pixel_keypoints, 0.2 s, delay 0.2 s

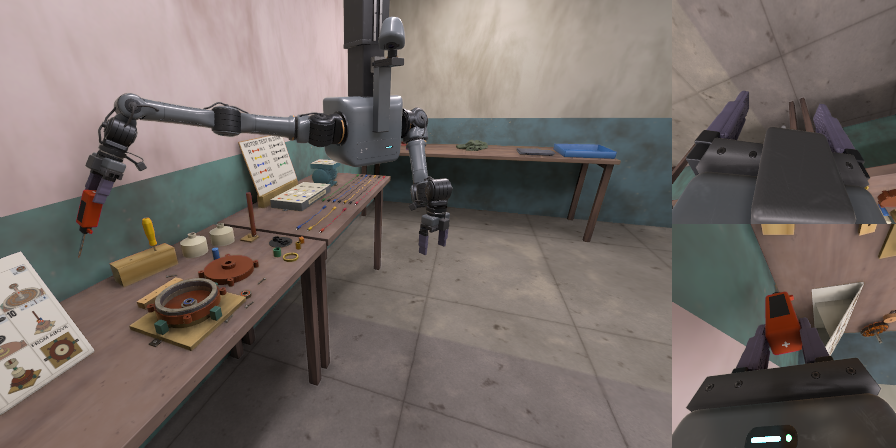R -718 -82 925, -37 93 -1, 86 34 -38, 43. L 343 80 1104, 3 93 38, -81 24 -53, 94. Base. Camera 1374, -3 -92 -38

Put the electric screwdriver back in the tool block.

R275400511259454515267461517 L598485500 B500500500
